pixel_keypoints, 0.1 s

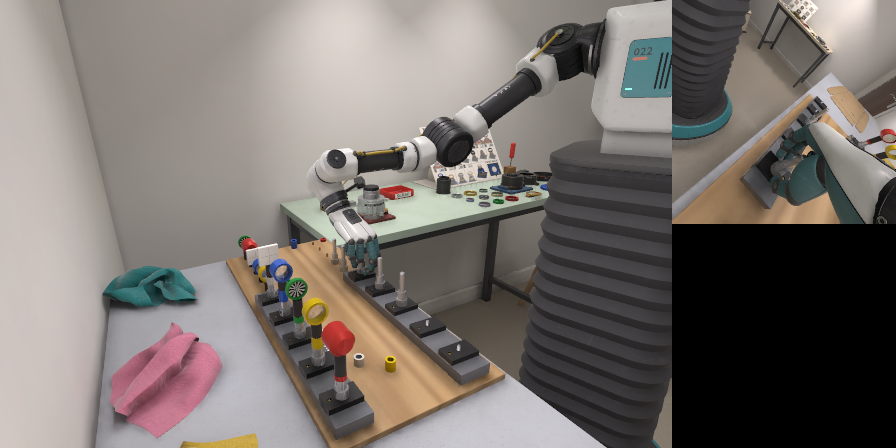R 59 96 901, 4 94 33, 67 22 -71, 26, tips 15 26 124, 23 68 126, 7 67 125, -10 41 65, -22 39 60. Base. Camera 459, -4 -94 -34

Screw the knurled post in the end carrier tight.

R523487500518557497530564504t500505500i500495500m500495500r500500500l500500499
